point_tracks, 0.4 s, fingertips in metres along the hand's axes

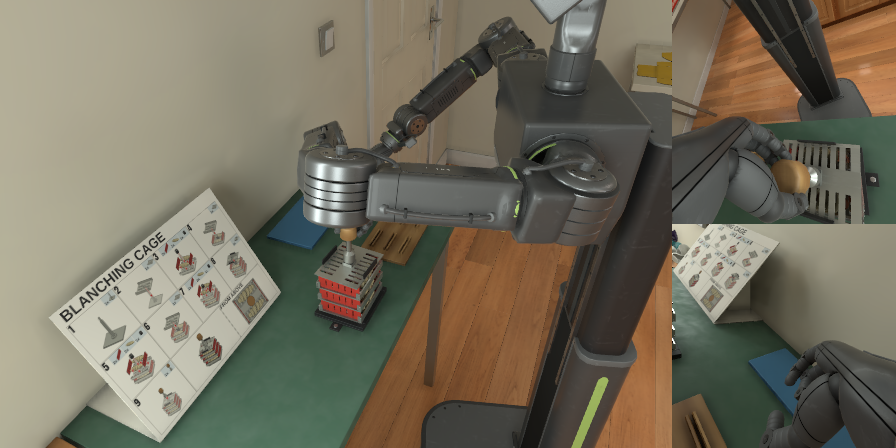R 82 -98 1348, -7 96 28, -100 -5 -7, 18, tips 14 18 90, 14 61 92, 5 37 62, -9 34 55, -18 33 50. L 27 12 1063, -28 82 50, -93 -10 -35, 33, tips 13 -17 105, 18 -62 105, 3 -62 105, -10 -55 102, -24 -57 92. Base. Camera 855, -5 -80 -59
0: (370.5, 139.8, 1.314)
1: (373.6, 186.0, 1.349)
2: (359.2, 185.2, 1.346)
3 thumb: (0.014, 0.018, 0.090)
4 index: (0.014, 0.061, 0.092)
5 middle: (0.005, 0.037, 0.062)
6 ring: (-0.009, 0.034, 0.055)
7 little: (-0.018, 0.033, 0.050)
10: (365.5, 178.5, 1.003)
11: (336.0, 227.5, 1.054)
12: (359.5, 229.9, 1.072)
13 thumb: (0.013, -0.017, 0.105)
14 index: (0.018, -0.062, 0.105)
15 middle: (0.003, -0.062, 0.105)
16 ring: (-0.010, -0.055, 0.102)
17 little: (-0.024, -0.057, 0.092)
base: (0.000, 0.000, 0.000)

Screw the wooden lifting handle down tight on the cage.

0: (370.5, 139.8, 1.314)
1: (373.5, 186.1, 1.349)
2: (359.3, 185.3, 1.346)
3 thumb: (0.015, 0.018, 0.090)
10: (362.3, 188.1, 0.975)
11: (340.3, 223.5, 1.067)
12: (354.4, 234.1, 1.057)
13 thumb: (0.012, -0.023, 0.103)
14 index: (0.018, -0.058, 0.104)
15 middle: (0.004, -0.058, 0.105)
17 little: (-0.023, -0.058, 0.092)
